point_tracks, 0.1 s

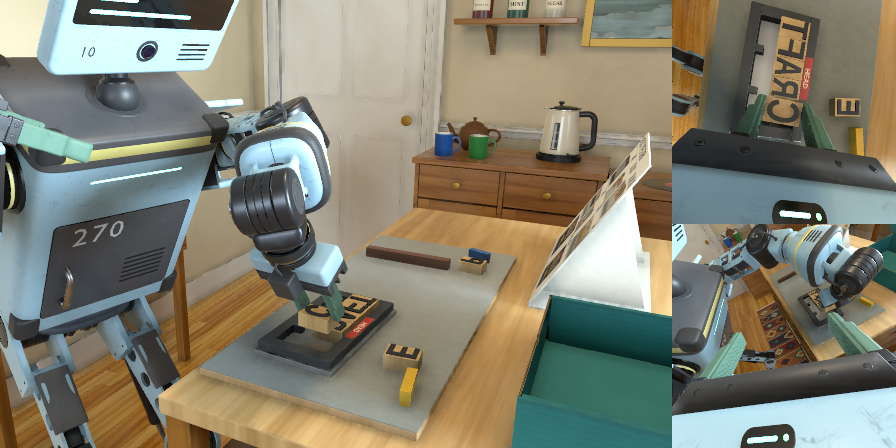R -307 -93 623, 59 20 78, 73 29 -62, 110. L -23 114 798, 26 67 70, 86 16 -48, 47. Base. Camera 426, 1 -96 -29
0: (-74.9, 97.2, 0.529)
1: (28.1, 126.8, 0.664)
2: (79.3, 150.2, 0.583)
10: (291.4, 250.1, 0.715)
11: (339.1, 310.8, 0.782)
12: (298.4, 299.7, 0.814)
base: (0.000, 0.000, 0.000)

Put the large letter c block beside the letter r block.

0: (-74.8, 97.1, 0.529)
1: (28.2, 126.6, 0.664)
2: (79.4, 150.1, 0.583)
10: (292.4, 252.4, 0.715)
11: (335.3, 311.3, 0.787)
12: (300.7, 302.6, 0.812)
